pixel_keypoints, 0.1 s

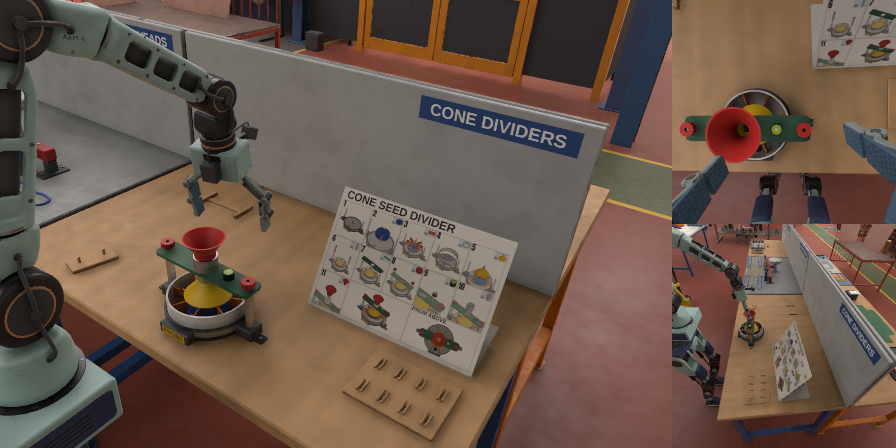R -210 -7 1107, 1 76 65, 94 21 -26, 138. Base. Camera 1714, 5 -86 -52

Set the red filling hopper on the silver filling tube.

done
